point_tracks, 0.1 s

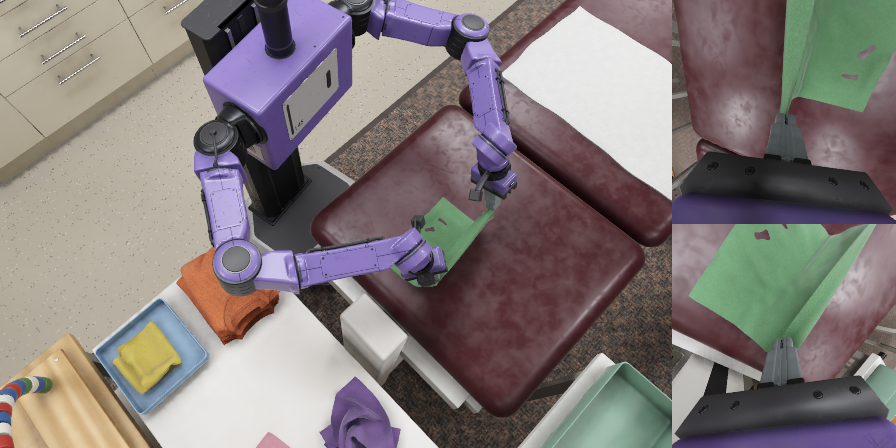R 230 118 1184, 41 31 86, 90 -26 -33, 2. L 390 -52 1243, 24 57 79, -67 -49 56, 2. Base. Camera 2024, -4 -40 -92
0: (418.9, 260.3, 1.081)
1: (427.8, 273.8, 1.187)
2: (436.8, 271.7, 1.180)
10: (492.6, 170.5, 1.149)
11: (488.5, 200.0, 1.249)
12: (495.9, 204.2, 1.237)
base: (0.000, 0.000, 0.000)

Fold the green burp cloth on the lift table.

0: (409.4, 258.6, 1.096)
1: (419.2, 271.6, 1.203)
2: (426.9, 268.5, 1.198)
10: (477.0, 166.1, 1.172)
11: (476.6, 196.8, 1.268)
12: (483.2, 200.1, 1.257)
